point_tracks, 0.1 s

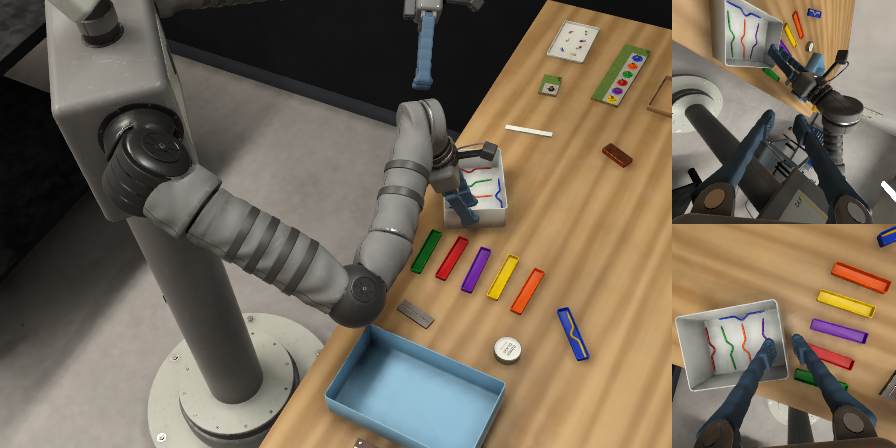R 255 -28 1587, 44 57 69, -4 78 -62, 26. L 164 -272 1557, -8 100 -2, -3 -2 -100, 30. Camera 1307, -11 -62 -78
0: (445.8, 170.1, 1.504)
1: (466.7, 199.4, 1.601)
2: (468.1, 217.9, 1.573)
10: (426.3, 15.5, 1.559)
11: (422.7, 76.0, 1.532)
12: (420.6, 81.2, 1.582)

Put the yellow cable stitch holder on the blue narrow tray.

0: (447.4, 174.2, 1.511)
1: (468.2, 202.9, 1.608)
2: (469.7, 221.4, 1.580)
10: (426.4, 15.5, 1.559)
11: (422.7, 76.0, 1.532)
12: (420.6, 81.1, 1.582)
